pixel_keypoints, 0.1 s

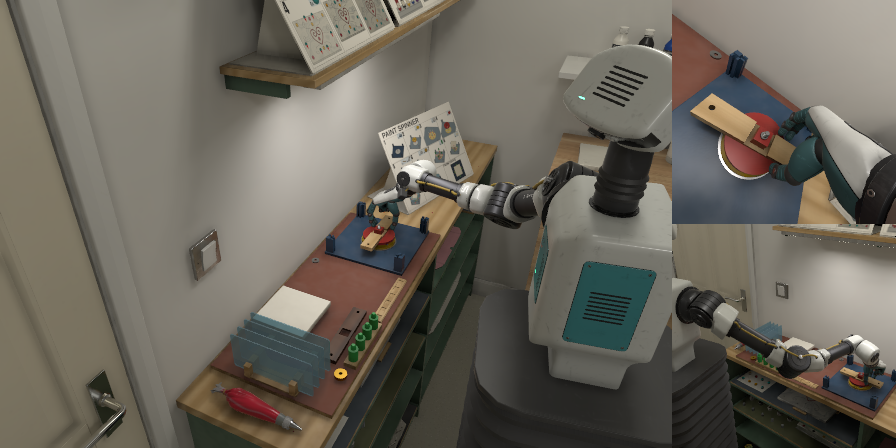R 150 0 1685, 0 86 52, -89 -24 39, 46, tips 14 15 124, 24 76 126, 6 77 125, -10 41 58, -21 40 52. Base. Camera 970, -1 -84 -54

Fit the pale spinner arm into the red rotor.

R548449500556502499535494501t501499500i500502500m500501500r500499506l500499505 B500500500
